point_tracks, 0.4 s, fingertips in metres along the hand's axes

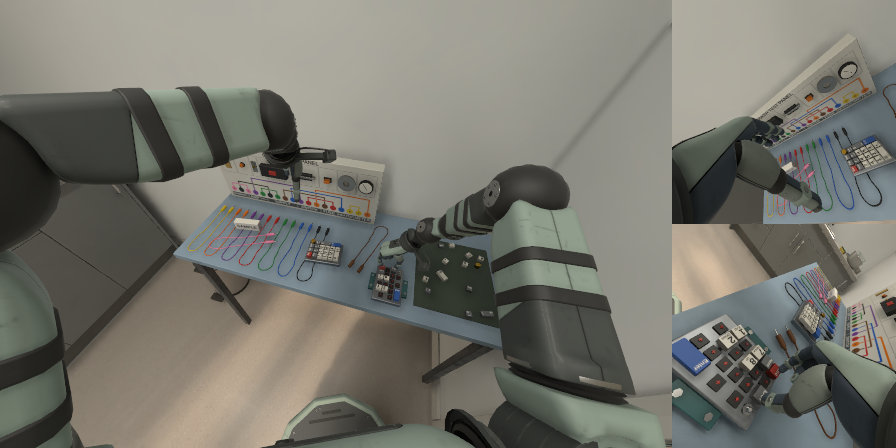R 176 135 743, 12 70 70, -94 -15 30, 21, tips 12 17 105, 13 64 106, 5 36 62, -8 34 55. L -93 -94 531, 0 68 73, 13 72 -68, 81, tips 13 10 103, 18 -89 104, 3 -89 105, -11 -90 102. Base. Camera 685, 0 -68 -73
0: (390.1, 240.3, 0.659)
1: (394.5, 265.0, 0.737)
2: (382.0, 262.5, 0.750)
3 thumb: (0.012, 0.017, 0.105)
4 index: (0.013, 0.064, 0.106)
5 middle: (0.005, 0.036, 0.062)
6 ring: (-0.008, 0.034, 0.055)
10: (288.1, 134.1, 0.443)
11: (296.0, 197.1, 0.497)
12: (295.6, 171.3, 0.565)
13 thumb: (0.013, 0.010, 0.103)
14 index: (0.018, -0.089, 0.104)
15 middle: (0.003, -0.089, 0.105)
16 ring: (-0.011, -0.090, 0.102)
base: (0.000, 0.000, 0.000)

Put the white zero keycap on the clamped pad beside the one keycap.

0: (396.4, 238.1, 0.649)
1: (401.2, 264.2, 0.725)
2: (386.0, 260.3, 0.742)
3 thumb: (0.012, 0.011, 0.104)
4 index: (0.013, 0.069, 0.105)
5 middle: (0.005, 0.037, 0.062)
10: (287.9, 133.8, 0.443)
11: (295.9, 196.8, 0.497)
12: (295.5, 171.0, 0.565)
base: (0.000, 0.000, 0.001)
